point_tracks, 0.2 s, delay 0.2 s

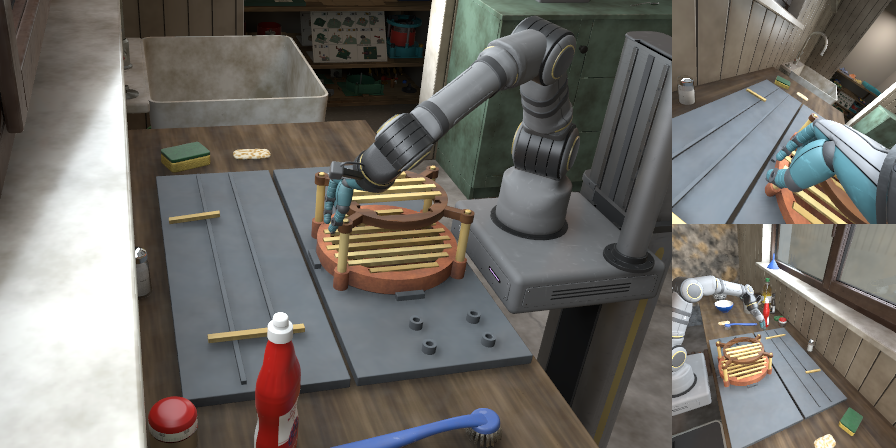R -8 -4 1198, -32 86 40, -27 -49 83, 7, tips 13 25 105, 13 54 106, 5 37 62. Base. Camera 779, 6 -86 -51
0: (355.5, 152.2, 1.150)
1: (332.3, 224.8, 1.187)
2: (327.8, 216.4, 1.210)
3: (0.013, 0.025, 0.105)
4: (0.013, 0.054, 0.106)
5: (0.005, 0.037, 0.062)
base: (0.000, 0.000, 0.000)

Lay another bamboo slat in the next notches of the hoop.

0: (313.5, 205.5, 1.116)
1: (285.8, 279.4, 1.142)
2: (281.6, 270.6, 1.165)
3: (0.012, 0.026, 0.105)
4: (0.013, 0.053, 0.106)
5: (0.005, 0.036, 0.062)
